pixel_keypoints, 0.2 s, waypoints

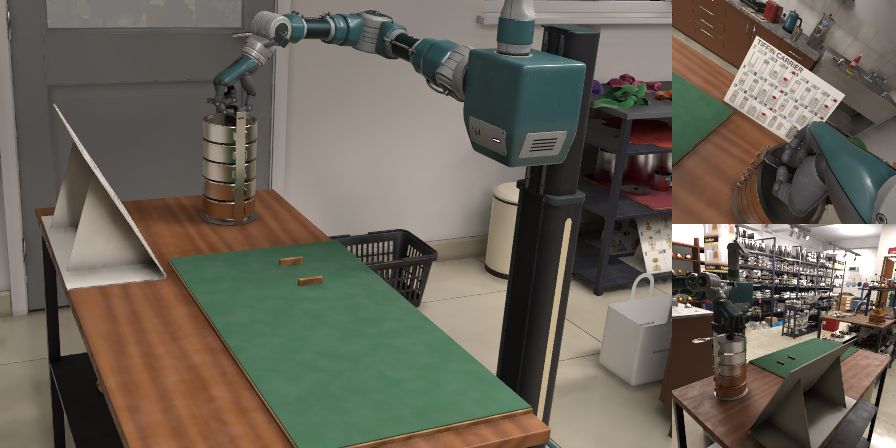R -230 -242 2047, 2 98 20, -89 11 -44, 1, tips 18 34 106, 19 56 108, 6 45 63, -10 42 56, -22 42 51. Base. Camera 737, 5 -94 -34

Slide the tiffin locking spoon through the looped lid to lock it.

R396259499402339499395340500t501503497i501496498m500500500r500499501l500500500 B500500500
